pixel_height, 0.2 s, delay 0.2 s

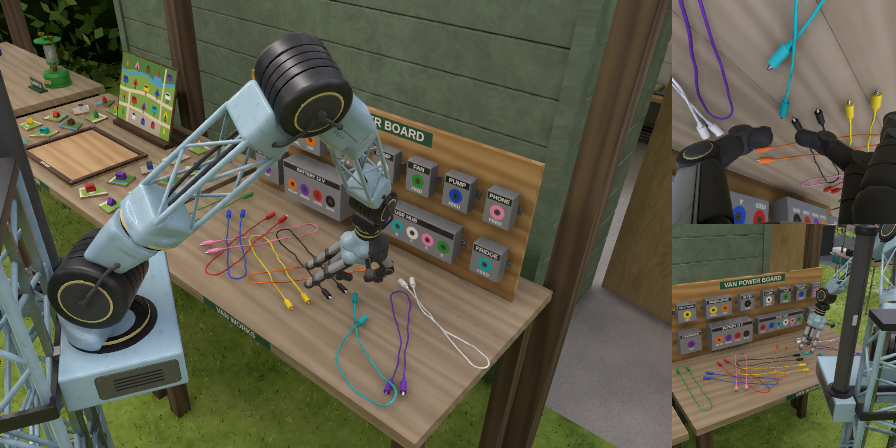R 63 908 1147, -9 97 23, -100 -8 -5, 26, tips 0 -26 157, 30 125 157, 0 24 160, -30 122 159. Base. Camera 985, 0 54 84, 100 -1 0

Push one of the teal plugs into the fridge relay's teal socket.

R356287045500500499499t500499500i500501499m500501500r500503497 B500500500
